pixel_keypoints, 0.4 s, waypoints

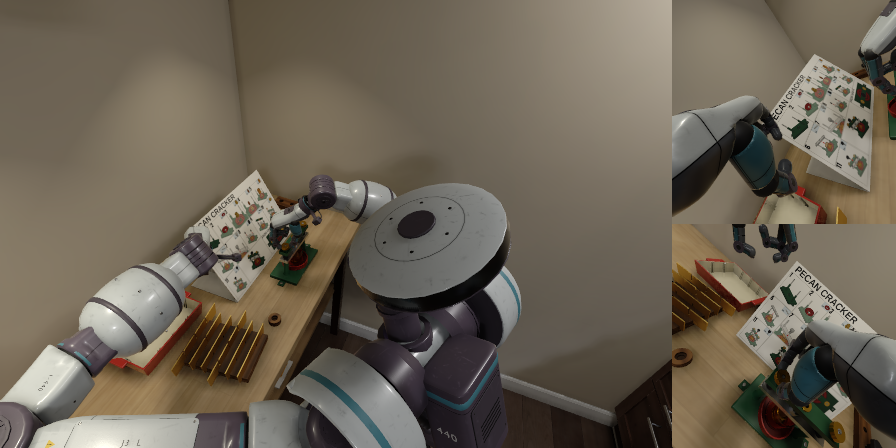R -175 70 1253, -7 77 64, -99 -12 3, 9, tips 16 37 153, 29 78 154, 9 56 87. L -399 101 1081, -25 55 80, 30 82 -48, 23, tips 24 -28 133, 25 -89 136, 9 -54 93. Base. Camera 1011, 6 -78 -63

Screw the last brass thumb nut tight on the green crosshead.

R448489499455529499444528499t506496500i494505500m500500500 L364517500367556502365541498t500500500i500499500m500500500 B500500500
